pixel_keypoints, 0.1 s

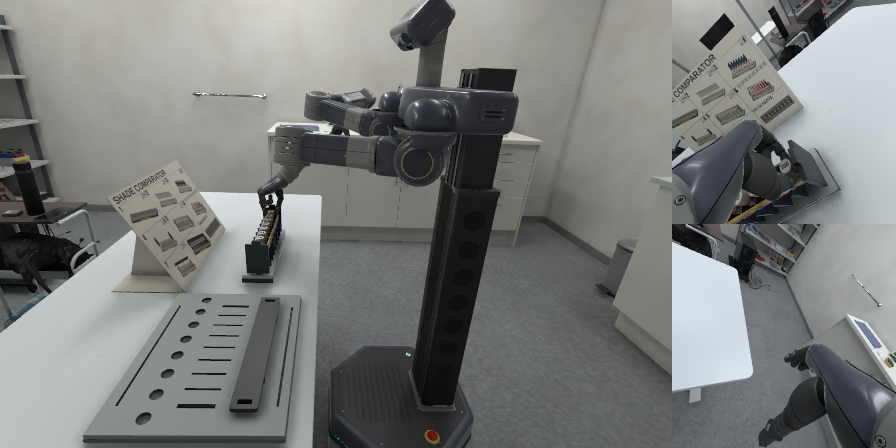R 20 -360 1612, -4 92 38, -78 -27 57, 96, tips 15 -12 123, 21 106 124, 4 106 125, -13 107 122, -28 104 102. L -228 -45 1231, -3 92 40, 100 2 4, 8, tips 15 -30 124, 15 -62 125, 6 -45 62, -10 -43 56, -22 -41 51. Base. Camera 550, 4 -92 -38

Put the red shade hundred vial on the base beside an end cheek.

R504341500t500500500 L433431501437481501432480501t501490497i501509497m500500500r500500500l500500501 B500500500
